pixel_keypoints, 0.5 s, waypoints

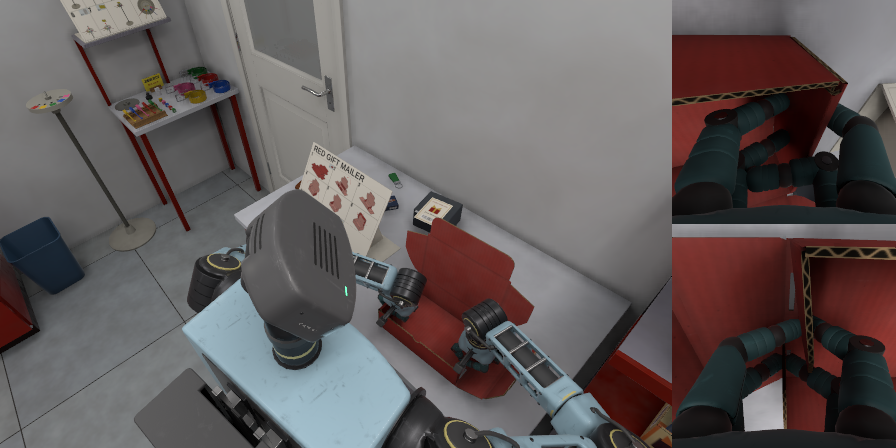R 340 331 1001, 18 62 76, -71 -45 54, 0, tips 19 9 122, 19 22 131, -19 7 124, -19 -7 125. L 165 221 1111, 3 37 93, -74 -62 27, 7, tips 19 21 132, 19 -3 128, -19 -1 125, -19 -18 83. Base. Camera 991, -8 -71 -70

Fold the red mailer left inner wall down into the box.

R641671505641704504634697504t501517485i500474490m500488494r500513493 L559602514557620506562627506t498496497i500502499m500503499r500498501 B500500500
